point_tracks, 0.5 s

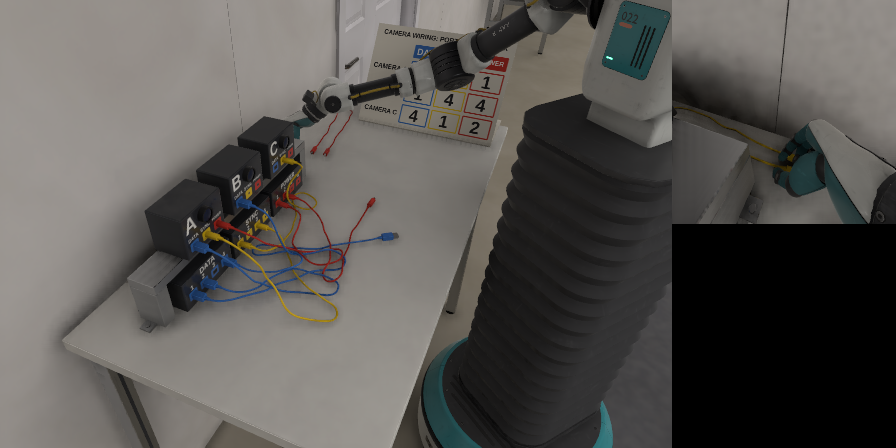R -151 -187 1378, -20 96 19, -91 -25 32, 3, tips 15 34 124, 16 61 125, 6 44 74, -10 40 66, -22 39 60. Base. Camera 722, 1 -79 -62
0: (288.7, 112.4, 1.355)
1: (284.5, 156.6, 1.375)
2: (277.2, 154.9, 1.382)
3: (0.015, 0.034, 0.124)
4: (0.016, 0.061, 0.125)
5: (0.006, 0.044, 0.074)
6: (-0.010, 0.040, 0.066)
7: (-0.022, 0.039, 0.060)
base: (0.000, 0.000, 0.000)

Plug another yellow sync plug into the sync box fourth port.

0: (289.1, 114.0, 1.359)
1: (284.6, 158.0, 1.379)
2: (277.9, 156.3, 1.386)
3: (0.015, 0.032, 0.124)
4: (0.016, 0.062, 0.126)
5: (0.006, 0.043, 0.074)
6: (-0.009, 0.040, 0.066)
7: (-0.021, 0.039, 0.060)
